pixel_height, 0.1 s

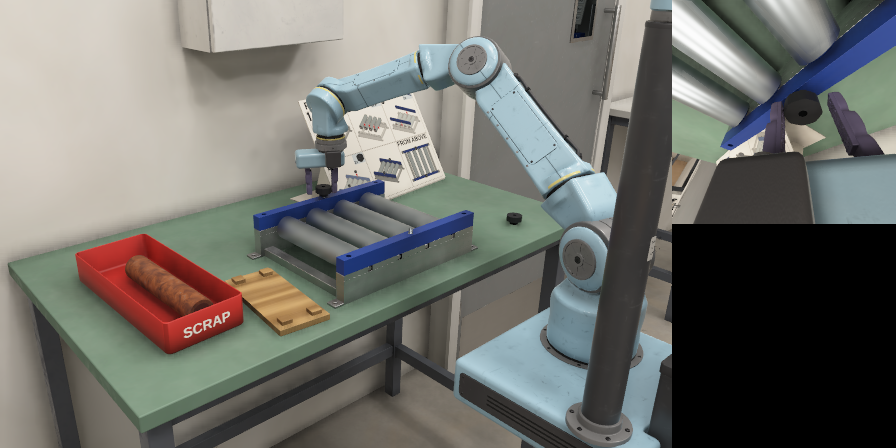R -13 476 1376, 1 100 2, -99 1 -15, 44. Base. Camera 589, 0 38 93, 100 1 0

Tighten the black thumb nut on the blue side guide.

R330186112500500500500 B500500500
